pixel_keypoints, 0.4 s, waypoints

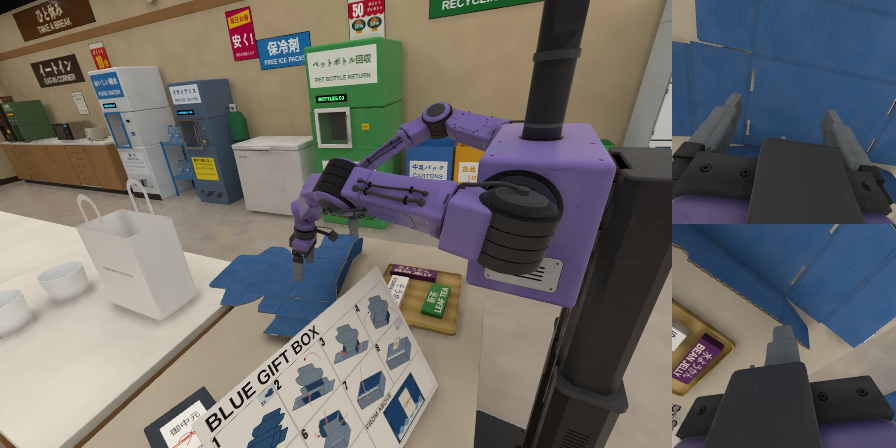R 66 32 1139, 8 90 42, -54 -32 78, 0. L -104 143 1009, -7 88 47, 26 -44 86, 94. Base. Camera 637, -9 -90 -43

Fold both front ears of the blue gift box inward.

R515463510516511505517505515 L473510452470547454475577447 B500500500
